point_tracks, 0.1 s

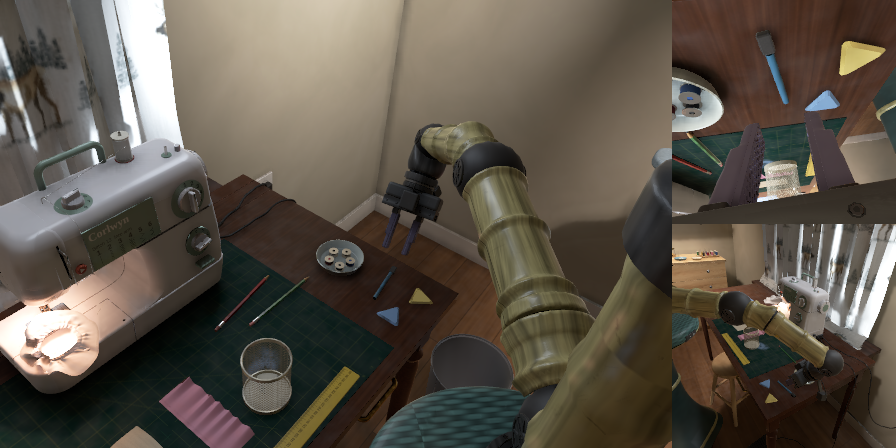R 124 45 1101, -34 94 8, 88 34 -32, 32. Camera 812, 7 -77 -64
0: (415.9, 189.7, 1.091)
1: (384.0, 240.4, 1.109)
2: (407.3, 249.4, 1.093)

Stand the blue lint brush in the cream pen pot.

0: (414.8, 193.1, 1.096)
1: (383.1, 243.5, 1.114)
2: (406.2, 252.5, 1.098)
